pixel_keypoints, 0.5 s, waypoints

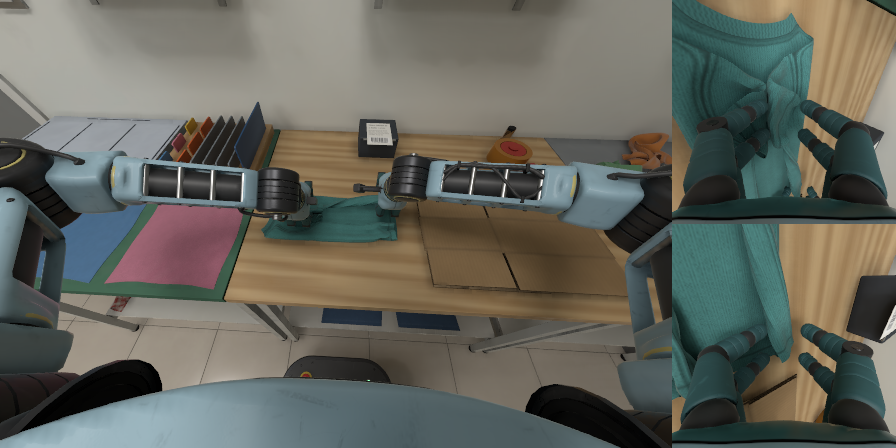R 133 -73 608, 3 1 100, 4 -100 1, 34, tips 19 -25 131, 19 25 131, -19 25 131, -19 -25 131. L -86 -49 585, 3 1 100, 4 -100 1, 33, tips 19 24 131, 19 -25 131, -19 -24 131, -19 24 131. Base. Head 3 54. Camera 490, 0 -58 -82

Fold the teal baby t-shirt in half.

R561451449549488450549453464t500500500i500500500m500500500r500500500 L446456406462466429459494415t500500500i500500500m500500500r500500500
